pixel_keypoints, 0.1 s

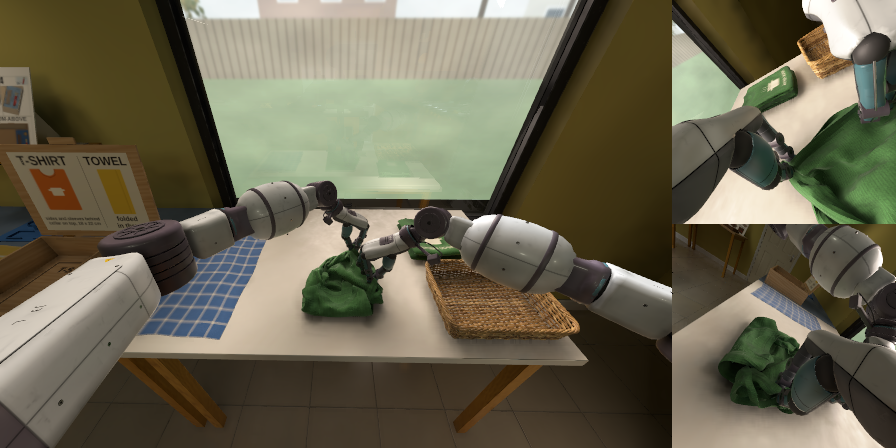R 109 163 697, -11 80 59, -98 -20 9, 0, tips 17 45 153, 31 59 154, 6 65 155. L 69 82 844, 1 82 57, -97 15 -21, 0, tips 22 -46 153, 38 -60 154, 6 -60 154. Base. Head 0 35. Camera 582, 0 -82 -57

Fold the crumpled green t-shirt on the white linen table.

R543523489538568490532566490t507527490i497484493m501490495 L516483486513524487518523487t503474490i491514493m500507496 B500500500
